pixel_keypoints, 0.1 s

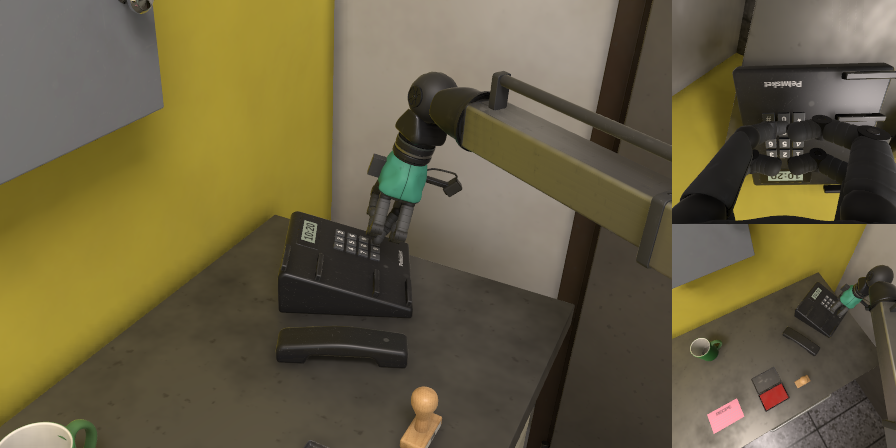R 67 21 1169, -29 82 49, -5 50 -86, 0, tips 1 -1 147, 18 11 108, -18 11 109, -18 -11 108. Camera 669, 2 -86 -50

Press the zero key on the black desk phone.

R568397487542491487542499487t500501500i500500500m500500500r500500500
